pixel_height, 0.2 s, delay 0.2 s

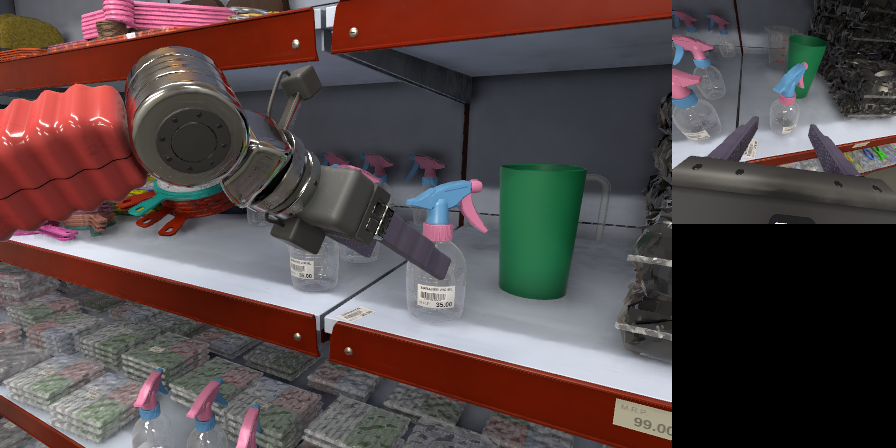R 68 136 475, 63 53 57, 67 1 -75, 93. Camera 227, 0 21 98, 100 1 0

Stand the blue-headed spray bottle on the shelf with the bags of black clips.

done
